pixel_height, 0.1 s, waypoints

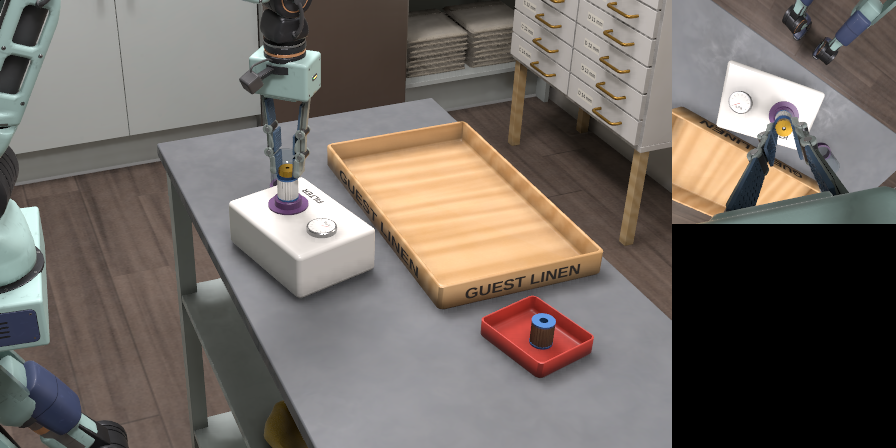R -76 808 1494, 0 100 0, -94 0 35, 25. Base. Camera 974, 0 53 85, 100 0 0

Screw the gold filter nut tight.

R286160165499603500475 B500500500
